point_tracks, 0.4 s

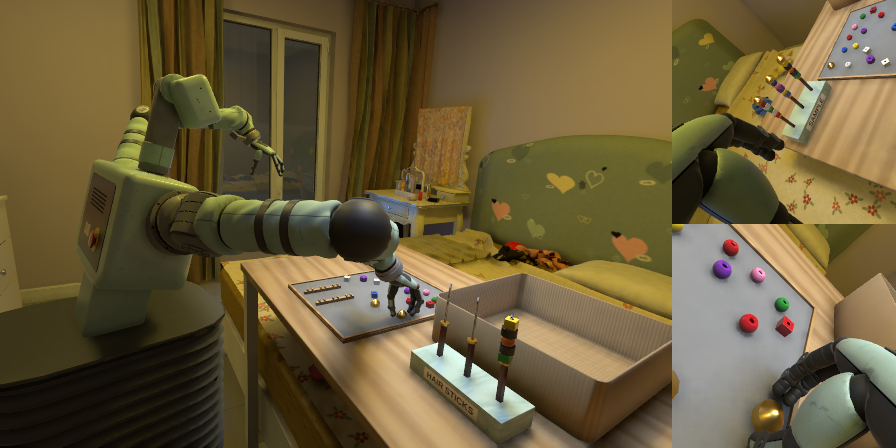R 162 213 876, -5 97 23, 94 -3 33, 34, tips 13 16 105, 17 63 105, 3 63 105. L -244 -179 1257, -5 97 23, -100 -4 -5, 81, tips 13 10 103, 18 -89 104, 3 -90 105. Base. Camera 1209, 5 -97 -23
0: (405.8, 263.6, 0.848)
1: (391.4, 311.1, 0.867)
2: (410.7, 308.7, 0.885)
3: (0.013, 0.016, 0.105)
4: (0.017, 0.063, 0.105)
5: (0.003, 0.063, 0.105)
10: (265.5, 136.9, 1.230)
11: (251.0, 171.4, 1.255)
12: (279.8, 172.6, 1.260)
13: (0.013, 0.010, 0.103)
14: (0.018, -0.089, 0.104)
15: (0.003, -0.090, 0.105)
base: (0.000, 0.000, 0.000)

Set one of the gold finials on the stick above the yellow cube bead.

0: (405.6, 265.8, 0.849)
1: (394.1, 312.9, 0.871)
2: (407.8, 311.2, 0.883)
3: (0.013, 0.024, 0.105)
4: (0.017, 0.055, 0.105)
5: (0.003, 0.053, 0.106)
10: (265.5, 136.9, 1.229)
11: (251.0, 171.3, 1.255)
12: (279.8, 172.6, 1.260)
base: (0.000, 0.000, -0.001)
